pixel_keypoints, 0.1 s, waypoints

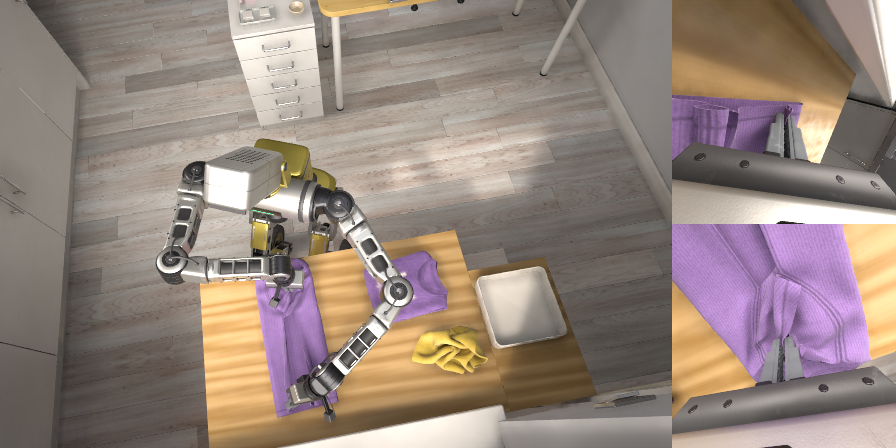R -149 205 1474, 4 40 92, -100 -4 5, 5. L -131 529 1344, -55 59 59, -77 -8 -64, 4. Base. Camera 1459, -4 -40 -91

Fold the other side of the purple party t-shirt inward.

R448577499459594499448593500 L476744500450768498459766502 B500500500
